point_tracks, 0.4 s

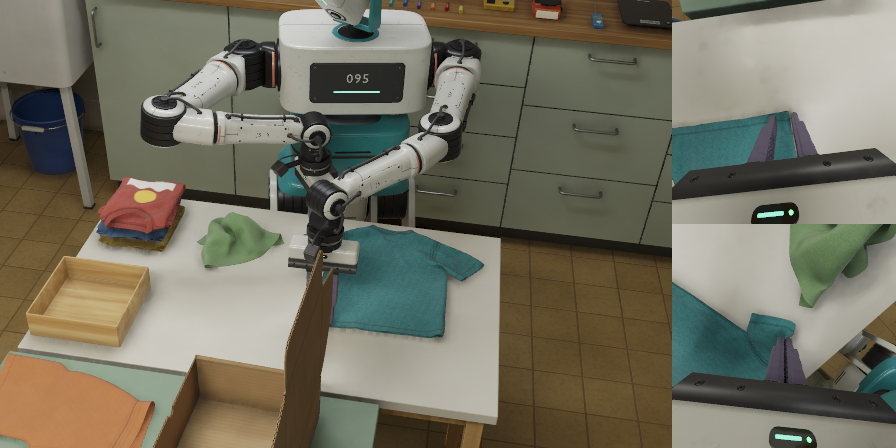R -42 18 1933, 1 81 59, -39 -54 74, 3. L -30 179 1729, -5 86 51, -99 -11 8, 26. Base. Camera 1184, 3 -81 -59
0: (314.7, 185.9, 1.862)
1: (317.7, 234.1, 1.924)
2: (313.9, 228.5, 1.941)
10: (322.6, 262.7, 1.668)
11: (308.2, 312.4, 1.731)
12: (331.5, 315.2, 1.727)
base: (0.000, 0.000, 0.000)

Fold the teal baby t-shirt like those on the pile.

0: (314.7, 186.0, 1.862)
1: (317.8, 234.4, 1.924)
2: (313.7, 228.2, 1.942)
10: (322.4, 263.8, 1.670)
11: (309.3, 313.6, 1.732)
12: (330.1, 316.1, 1.729)
